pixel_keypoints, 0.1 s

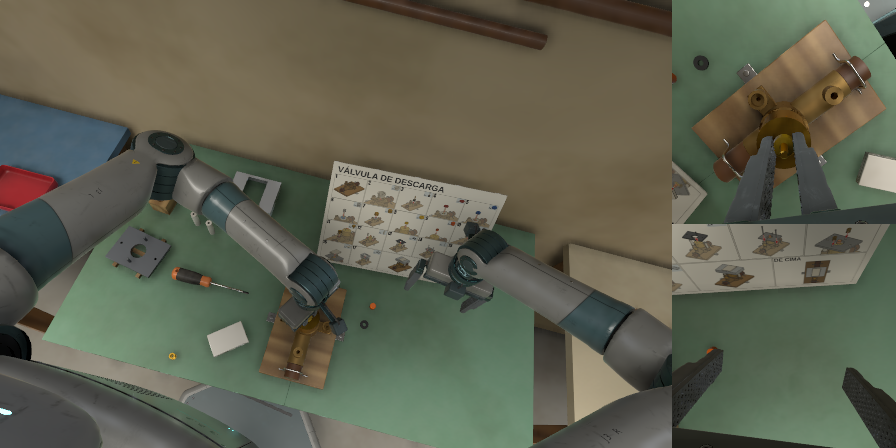R 237 169 939, -10 44 89, 93 37 -8, 128. L -66 211 917, -10 44 89, -68 62 -38, 20. Base. Camera 1037, 10 -44 -89

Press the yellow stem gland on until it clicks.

R617581501 L473615512466640515474631507 B500500500
